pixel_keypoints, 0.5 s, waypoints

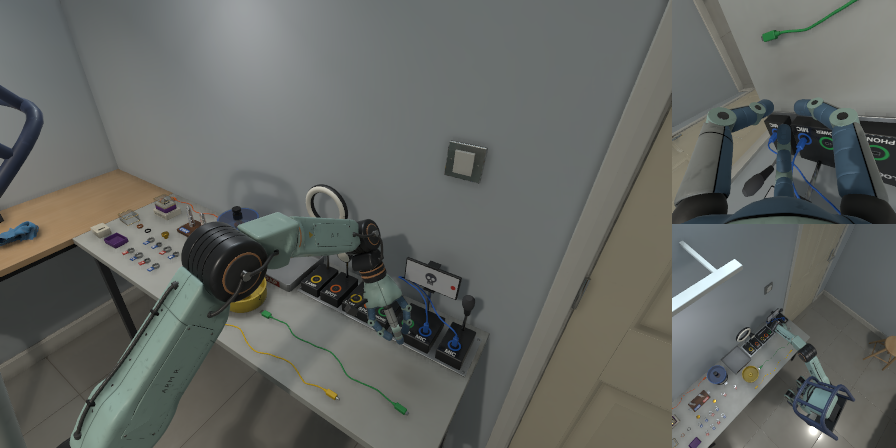R 145 260 883, 37 92 16, -4 -15 99, 28, tips 0 -22 147, 19 11 146, -19 11 147. Base. Camera 818, -1 -84 -54

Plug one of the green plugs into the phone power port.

R513624504546689480538689468i500500500m500500500 B500500500
